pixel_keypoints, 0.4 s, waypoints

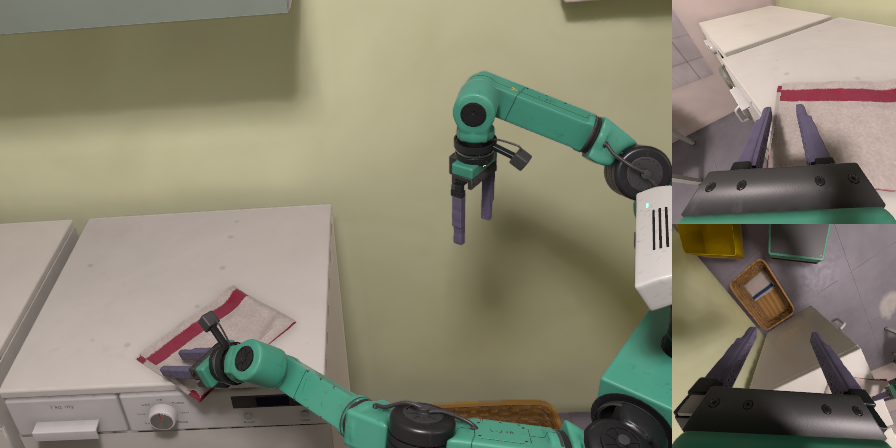R 242 1 1299, 8 83 56, -64 47 -60, 80. L -285 248 1318, -72 12 68, 55 -50 67, 35. Camera 1799, -8 -83 -56

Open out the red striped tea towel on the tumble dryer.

R637411500650480500620520500 L380717507350701506330730507
